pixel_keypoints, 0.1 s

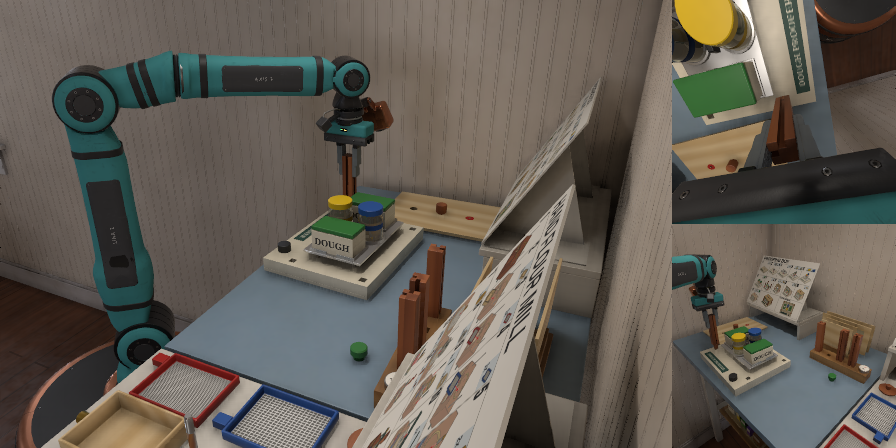R 32 -131 1324, 2 90 43, -87 -20 46, 26. Base. Camera 616, -2 -90 -44

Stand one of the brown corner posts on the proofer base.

R512351502516424507509421498
